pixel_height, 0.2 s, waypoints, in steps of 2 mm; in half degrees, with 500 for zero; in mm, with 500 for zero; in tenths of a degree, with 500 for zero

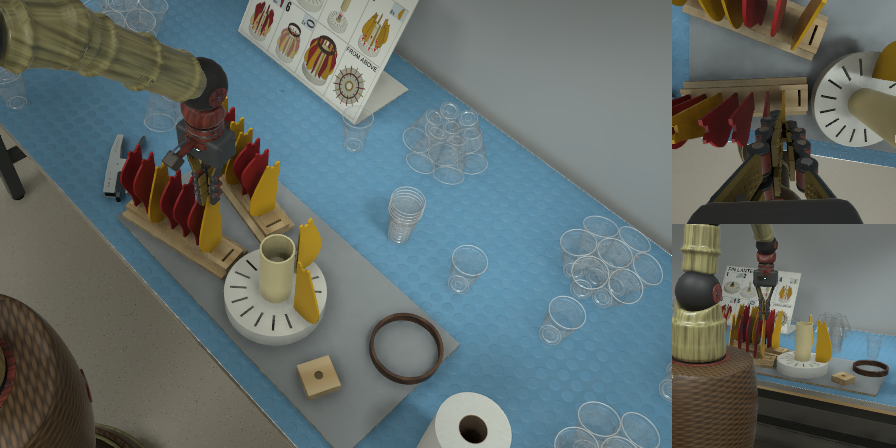R -139 1048 803, 0 100 0, 84 0 -54, 3. Base. Camera 2096, 8 81 58, 100 -9 0

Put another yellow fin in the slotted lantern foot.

R210183542500500500497
